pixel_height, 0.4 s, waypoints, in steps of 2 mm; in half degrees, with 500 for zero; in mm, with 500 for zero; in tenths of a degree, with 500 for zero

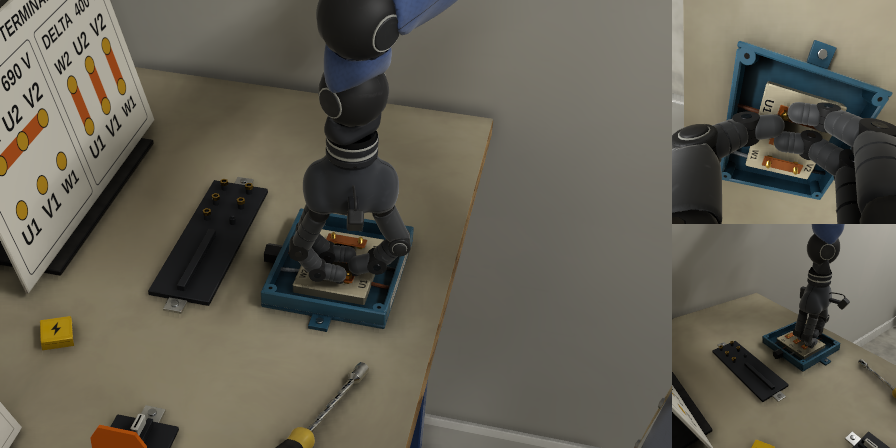R 31 887 1075, 0 100 4, -100 0 1, 0, tips 0 -11 160, 15 13 161, -15 1 156. Base. Camera 1718, 1 60 80, 100 -2 0

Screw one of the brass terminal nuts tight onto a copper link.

R347272415500533500501t500517488i500483491m500497498 B500500500
